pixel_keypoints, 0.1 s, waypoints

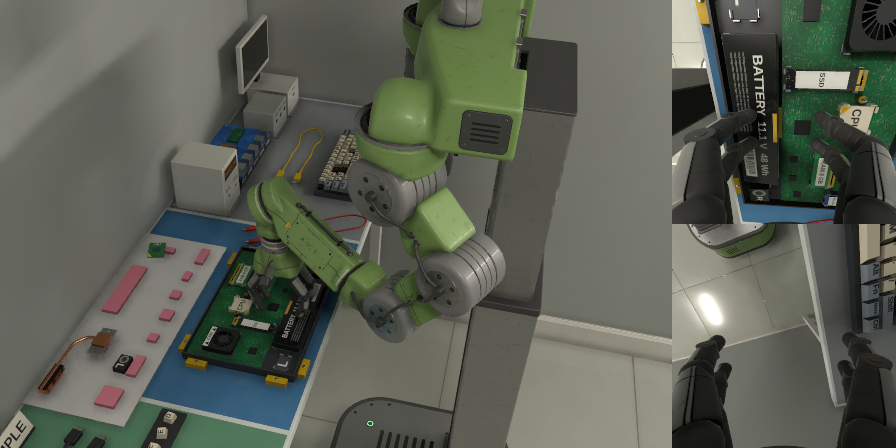R 227 -252 1997, -2 79 61, -87 -31 38, 126, tips 18 -74 147, 18 74 147, -18 74 147, -18 -74 147. L -108 159 1531, 3 79 61, -96 -13 23, 64, tips 18 41 147, 18 -39 147, -18 -40 147, -18 41 147. Base. Camera 1109, 2 -79 -62

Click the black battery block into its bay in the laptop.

R588296500610368500559346500r500500500 L460550494439610495482624496t500500500i500498500m500500499r500500500 B500500500
